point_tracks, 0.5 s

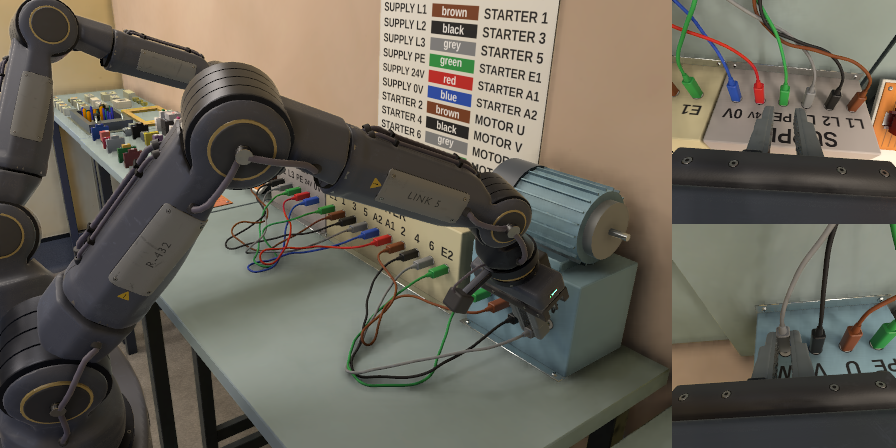R 269 137 824, 41 69 60, -57 -32 76, 12. L -129 -124 1301, 42 68 59, -56 -32 76, 21. Base. Camera 526, 0 -92 -39
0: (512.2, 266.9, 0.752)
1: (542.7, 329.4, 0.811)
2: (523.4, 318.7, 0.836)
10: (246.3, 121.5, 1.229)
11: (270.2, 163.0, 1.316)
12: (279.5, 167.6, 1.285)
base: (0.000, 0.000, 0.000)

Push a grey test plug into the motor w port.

0: (523.3, 263.7, 0.764)
1: (550.0, 322.5, 0.828)
2: (537.9, 316.1, 0.843)
10: (245.9, 121.3, 1.229)
11: (269.8, 162.8, 1.316)
12: (279.1, 167.5, 1.284)
base: (0.000, 0.000, -0.001)
